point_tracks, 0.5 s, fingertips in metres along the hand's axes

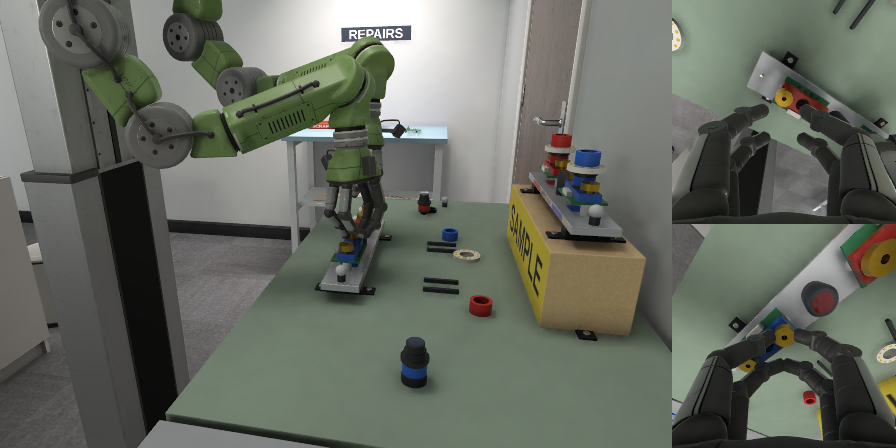R 40 14 824, 9 97 23, 81 -21 55, 16, tips 18 -15 146, 18 17 146, -18 4 141, -18 -5 141. L 49 -76 975, -7 95 30, 30 30 -90, 33, tips 19 24 146, 18 -25 147, -18 -24 147, -18 24 146. Base. Camera 366, -2 -95 -33
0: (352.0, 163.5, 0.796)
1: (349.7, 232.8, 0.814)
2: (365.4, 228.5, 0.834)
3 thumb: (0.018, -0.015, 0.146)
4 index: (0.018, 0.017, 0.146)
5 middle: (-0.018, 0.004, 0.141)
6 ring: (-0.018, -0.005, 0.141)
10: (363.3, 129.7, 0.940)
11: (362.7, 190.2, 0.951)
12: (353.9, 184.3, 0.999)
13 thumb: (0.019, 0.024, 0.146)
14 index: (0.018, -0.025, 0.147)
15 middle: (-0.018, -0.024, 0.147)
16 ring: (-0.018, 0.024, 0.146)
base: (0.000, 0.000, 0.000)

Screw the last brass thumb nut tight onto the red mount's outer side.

0: (351.9, 162.7, 0.797)
1: (350.0, 231.1, 0.818)
2: (360.8, 229.5, 0.825)
3 thumb: (0.018, 0.017, 0.127)
4 index: (0.018, -0.028, 0.117)
5 middle: (-0.018, -0.026, 0.120)
6 ring: (-0.018, 0.025, 0.120)
10: (363.2, 129.6, 0.940)
11: (362.6, 190.2, 0.951)
12: (353.8, 184.3, 0.999)
base: (0.000, 0.000, 0.001)
